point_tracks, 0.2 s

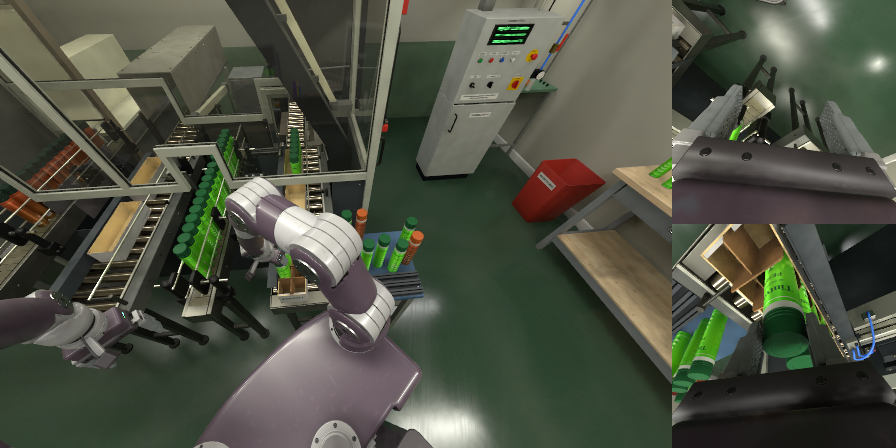R -224 139 866, 10 34 93, -96 -23 19, 51. L -483 285 537, 0 62 79, -71 56 -44, 94. Base. Head -45 52. Camera 1040, 0 -62 -79
0: (264.9, 252.1, 0.754)
1: (285.5, 261.3, 0.860)
2: (269.0, 256.6, 0.873)
10: (90.2, 330.2, 0.442)
11: (105.9, 361.8, 0.512)
12: (158.4, 324.2, 0.561)
base: (0.000, 0.000, 0.000)
head: (-0.785, 0.907)

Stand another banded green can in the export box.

0: (265.0, 252.4, 0.755)
1: (287.4, 262.1, 0.859)
2: (267.3, 256.4, 0.875)
